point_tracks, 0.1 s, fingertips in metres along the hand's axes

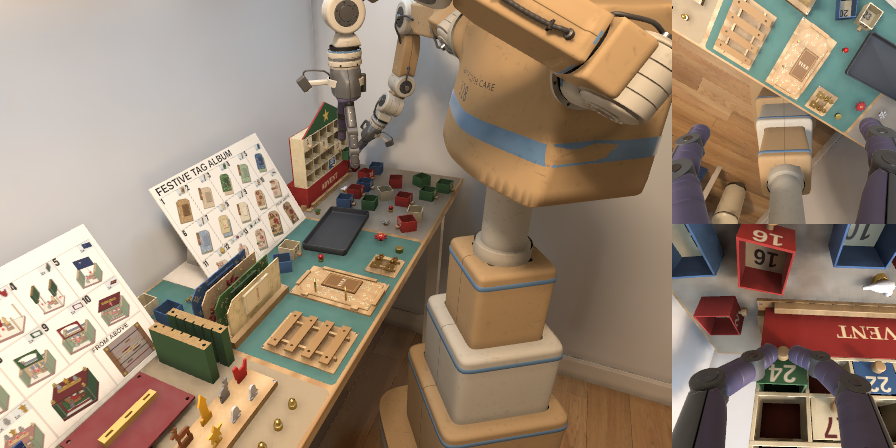R 65 -247 1611, -48 60 64, -45 46 -77, 8, tips 0 -13 146, 0 11 146. L 23 -149 867, 5 87 49, -14 -48 86, 126, tips 0 75 146, 0 -74 147. Base. Camera 679, -5 -87 -49
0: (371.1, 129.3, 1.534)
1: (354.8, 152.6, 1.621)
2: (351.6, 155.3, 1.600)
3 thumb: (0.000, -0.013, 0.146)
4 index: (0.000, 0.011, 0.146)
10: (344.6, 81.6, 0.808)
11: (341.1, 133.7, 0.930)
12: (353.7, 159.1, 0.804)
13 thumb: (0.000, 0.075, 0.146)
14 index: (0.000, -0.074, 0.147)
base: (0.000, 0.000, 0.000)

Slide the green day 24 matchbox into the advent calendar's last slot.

0: (365.7, 128.6, 1.542)
1: (349.4, 152.2, 1.626)
2: (347.0, 154.1, 1.611)
3 thumb: (0.000, -0.009, 0.145)
4 index: (0.000, 0.008, 0.146)
10: (344.5, 81.7, 0.808)
11: (341.0, 133.7, 0.930)
12: (353.5, 159.3, 0.804)
